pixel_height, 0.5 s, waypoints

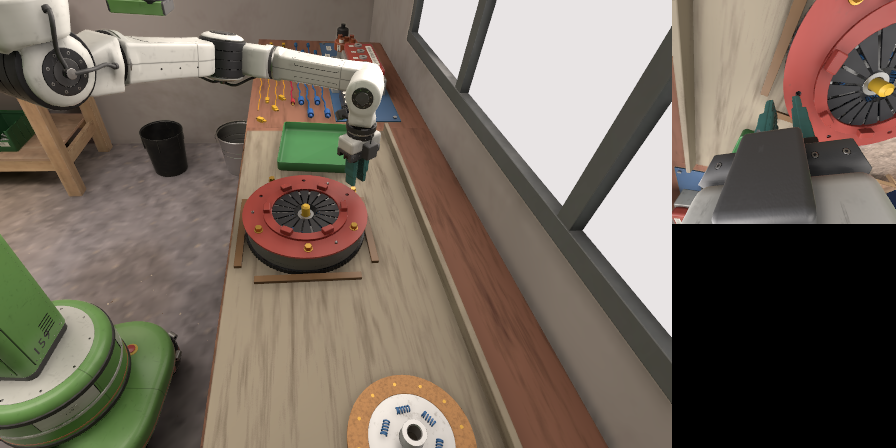R 83 558 782, 1 100 0, -76 0 -65, 24. Base. Camera 696, 4 68 73, 100 -6 0

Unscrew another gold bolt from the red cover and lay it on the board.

R355199137501620500500 B500500500
